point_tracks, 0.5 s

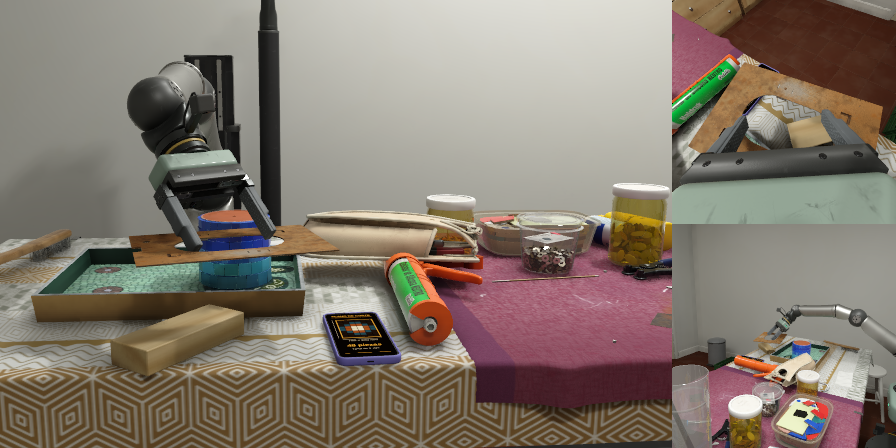R -131 14 883, 51 79 -35, -69 14 -71, 106. Base. Camera 1070, 0 -98 -19
0: (188.5, 161.7, 0.924)
1: (268.5, 226.7, 0.927)
2: (188.4, 241.8, 0.838)
base: (0.000, 0.000, 0.000)

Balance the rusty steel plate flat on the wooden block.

0: (185.8, 163.6, 0.921)
1: (266.8, 229.0, 0.922)
2: (181.3, 244.5, 0.833)
base: (0.000, 0.001, 0.000)
